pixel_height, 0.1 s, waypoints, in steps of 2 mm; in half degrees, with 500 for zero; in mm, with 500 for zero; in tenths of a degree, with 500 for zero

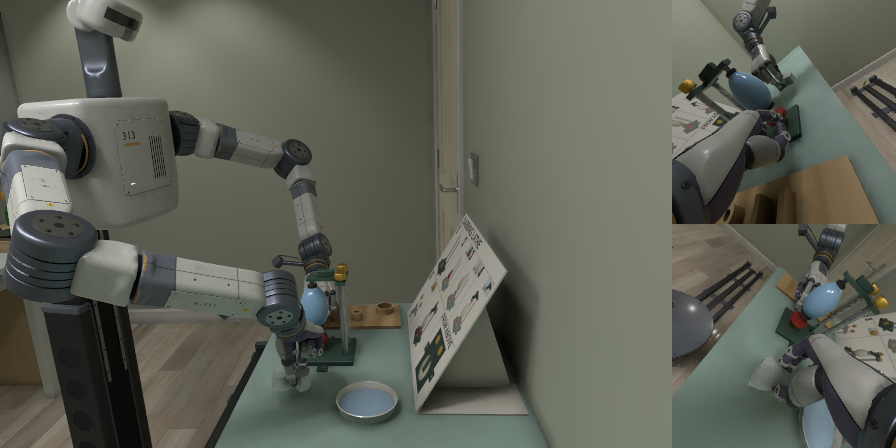R -108 488 833, 0 100 -1, 18 1 98, 13, tips 15 30 124, 24 58 125, 7 59 125, -10 43 56, -22 42 51. L -84 519 1095, 2 94 -34, -6 34 94, 0, tips 33 -78 95, 28 -110 121, 5 -40 64, -10 -37 59, -22 -38 54. Base. Camera 1340, -2 24 97, 100 6 0

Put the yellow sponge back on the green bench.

R295378422501493501487t502513497i498494498m499494497r500500500l500500500 L314326411501499500500t500500500i500500500m500500500r500500500l500500500 B500500500
